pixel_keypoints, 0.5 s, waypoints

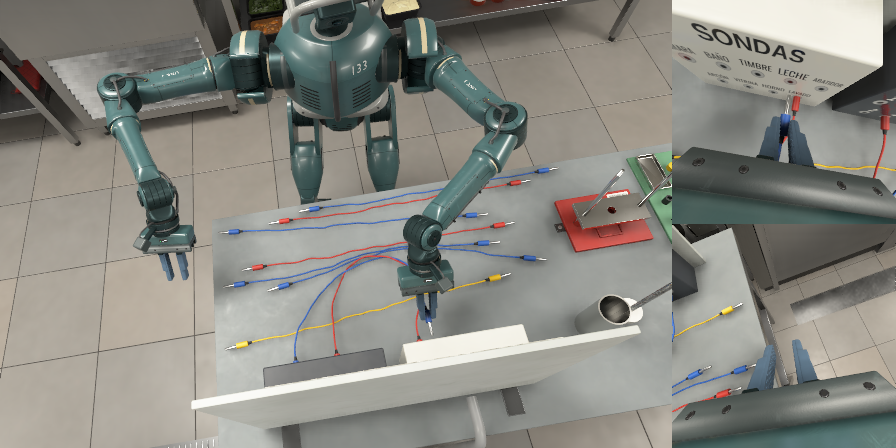R -376 119 1097, 6 88 48, -100 5 4, 24. L 204 198 1031, 14 87 48, -99 16 0, 12. Base. Camera 1125, -7 -45 -89

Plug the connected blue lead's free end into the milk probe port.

L590577492589643492597641492
